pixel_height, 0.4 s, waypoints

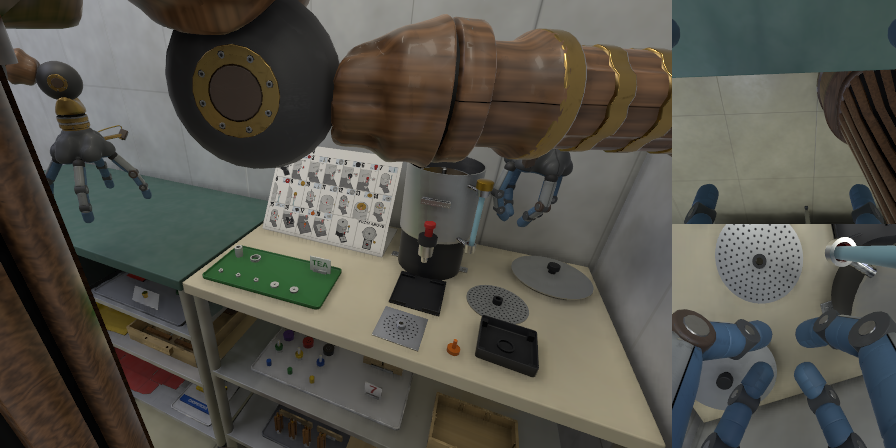R 430 334 701, -11 99 -4, -7 3 100, 34, tips 0 -27 178, 27 -1 179, 0 27 179, -27 0 179. L -611 359 804, 0 100 1, 94 0 34, 195, tips 0 110 179, 110 0 179, 0 -110 179, -110 0 179. Base. Camera 548, 1 46 89, 100 -2 0

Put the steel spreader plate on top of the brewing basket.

R502282066505494487499t500500500i500500500m500499500r500500500 L099197189 B500500500
